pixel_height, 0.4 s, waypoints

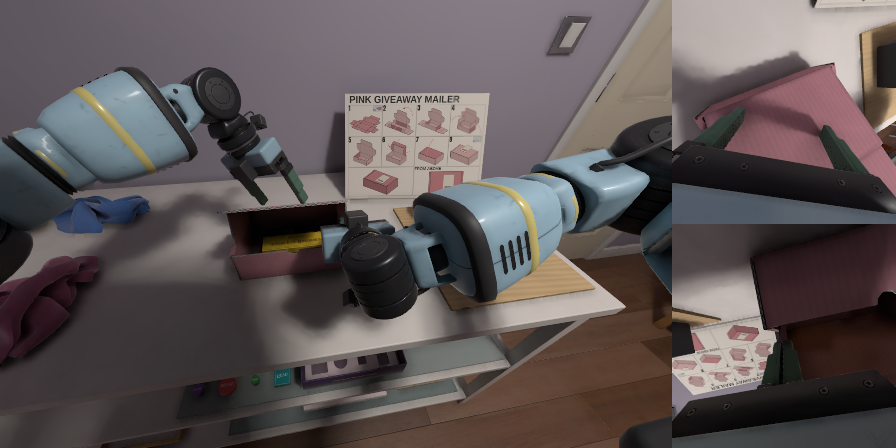R 20 289 345, -14 39 91, -99 1 -16, 2. L -119 267 406, 37 93 7, 87 -31 -39, 105. Base. Head -9 40. Camera 393, 0 64 77, 100 0 0

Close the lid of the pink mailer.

R344222106500500500517 L280198122500500501500 B500500500 E501500
